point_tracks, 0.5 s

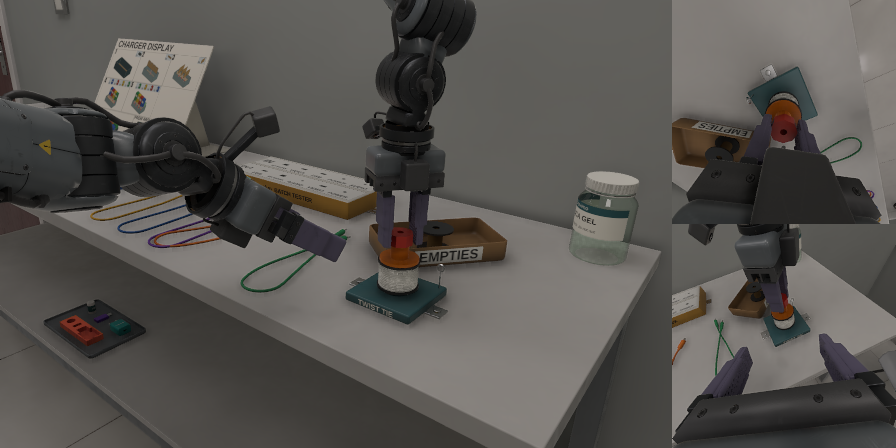R -33 11 656, 68 35 64, 56 31 -76, 94. L 89 15 748, -1 93 37, -97 8 -23, 35. Base. Camera 1337, 2 -93 -37
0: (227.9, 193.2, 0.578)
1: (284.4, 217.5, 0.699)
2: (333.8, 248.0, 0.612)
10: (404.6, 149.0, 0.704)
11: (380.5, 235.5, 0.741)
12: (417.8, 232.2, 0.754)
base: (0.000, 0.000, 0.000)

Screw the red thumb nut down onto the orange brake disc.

0: (227.8, 193.2, 0.578)
1: (284.3, 217.5, 0.699)
2: (333.7, 248.0, 0.612)
10: (403.9, 149.2, 0.703)
11: (393.3, 232.0, 0.754)
12: (404.0, 236.3, 0.740)
